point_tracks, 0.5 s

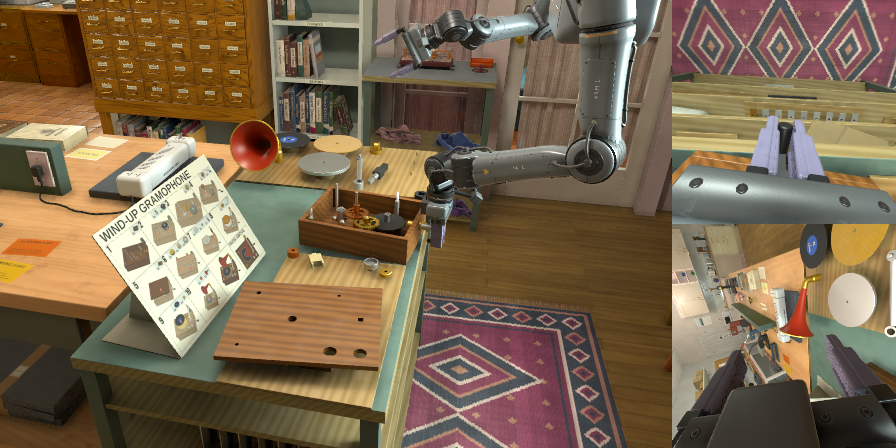R 150 -486 1712, -85 31 43, 48 79 38, 94. L 265 43 1520, 3 87 49, -36 47 -81, 16. Base. Camera 798, -1 -87 -49
0: (423.3, 39.5, 1.660)
1: (377.1, 39.9, 1.690)
2: (394.5, 74.8, 1.734)
10: (439.2, 198.5, 1.461)
11: (435.1, 243.0, 1.506)
12: (438.1, 236.2, 1.534)
base: (0.000, 0.000, 0.000)

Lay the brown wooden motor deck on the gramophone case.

0: (423.0, 39.2, 1.660)
1: (376.8, 39.6, 1.690)
2: (394.2, 74.5, 1.734)
10: (438.5, 197.6, 1.461)
11: (433.4, 243.4, 1.500)
12: (437.6, 234.0, 1.540)
